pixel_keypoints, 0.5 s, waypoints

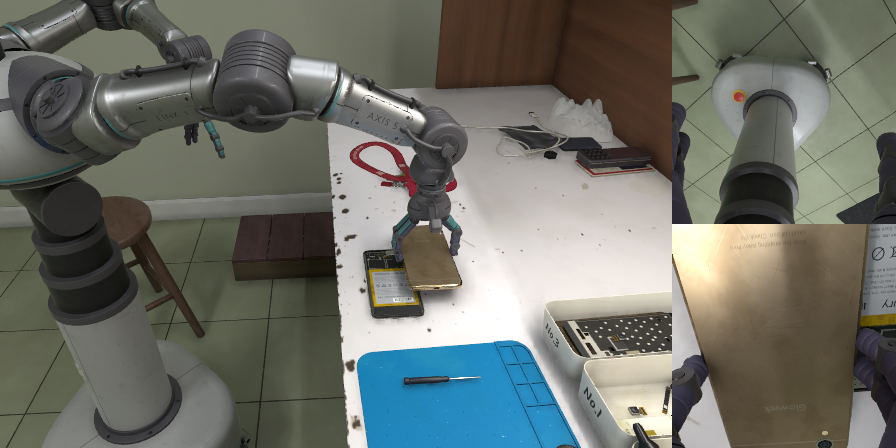R 125 38 703, 2 83 55, -100 4 -2, 66, tips 0 -41 96, 8 37 97, -8 37 97. L -252 -150 965, 3 83 56, 73 36 -58, 83, tips 0 50 96, 8 -49 97, -8 -49 97. Camera 1208, -3 -83 -56

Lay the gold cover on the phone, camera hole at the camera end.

R586441480602553483551555482t500516501i500486500m500488500 L358292500
